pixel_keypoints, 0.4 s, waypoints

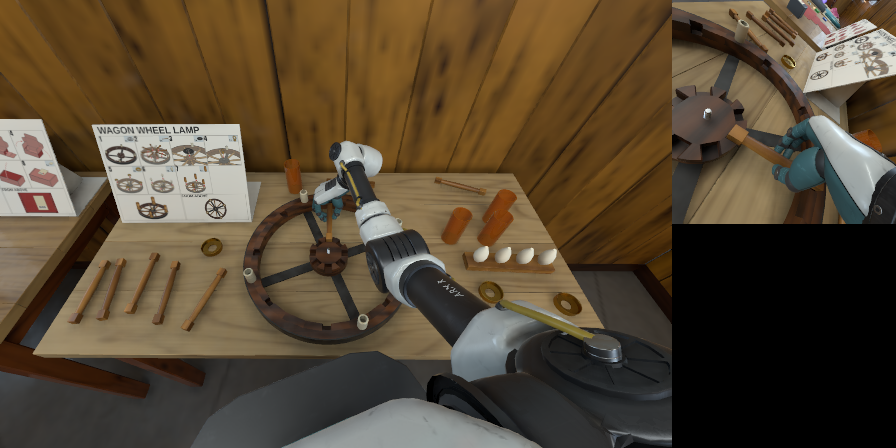R -21 -25 847, 5 63 78, -100 2 5, 13, tips 15 32 124, 24 60 126, 6 60 125, -10 43 56, -22 42 51. Base. Camera 1503, 0 -62 -78

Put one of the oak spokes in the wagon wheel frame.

R489447508495488506489489506t501510497i498495498m500496498r500500500l501500500 B500500500
